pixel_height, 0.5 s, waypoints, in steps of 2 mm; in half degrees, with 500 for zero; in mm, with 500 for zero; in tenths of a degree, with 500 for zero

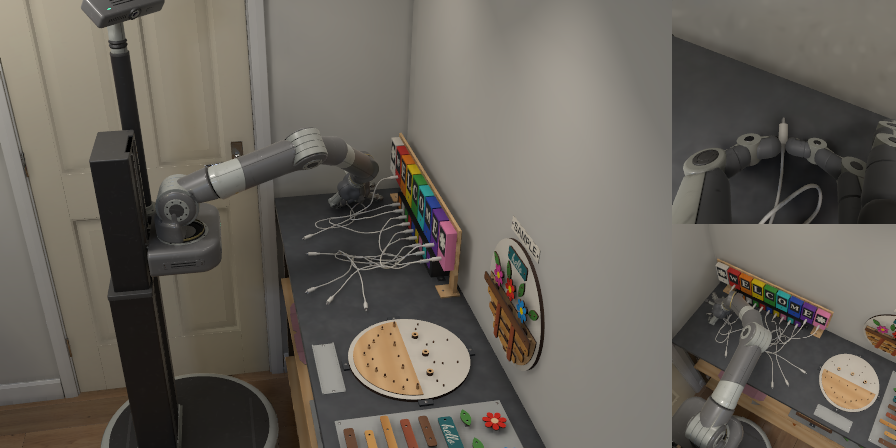R 29 1286 2355, -20 80 57, 89 -10 44, 5, tips 0 -16 158, 30 121 161, 0 12 160, -30 124 157. Base. Camera 2144, 0 50 86, 100 1 0

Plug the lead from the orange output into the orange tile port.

R345198437500500500496t500504498i500497503m500490495r500491507 B500500500
